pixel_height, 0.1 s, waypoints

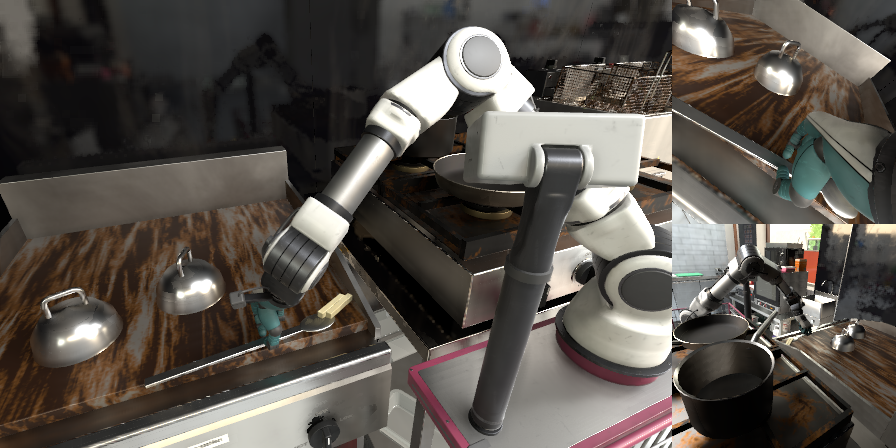R -131 490 484, -4 99 -14, -46 10 88, 6, tips 17 31 108, 18 59 109, 6 45 63, -10 43 56. Camera 497, 0 46 89, 100 1 0

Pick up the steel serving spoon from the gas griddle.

R263335008501504502494t502517489i504484489m500500500r500499501
